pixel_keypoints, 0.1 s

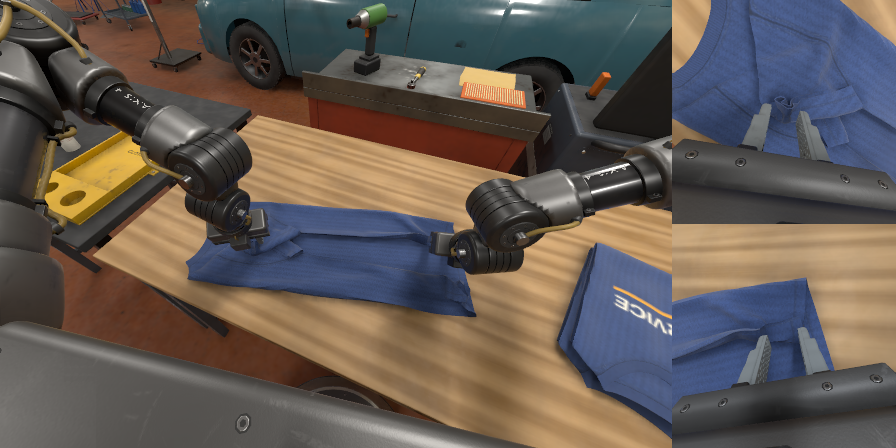R 264 45 619, 8 0 100, 99 11 -8, 35. L -202 39 603, -7 35 93, 98 -17 14, 33. Base. Head 12 52. Camera 560, 0 -62 -78

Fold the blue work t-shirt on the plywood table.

R632519479596518483623523482 L397487478427516479400522480 E500500
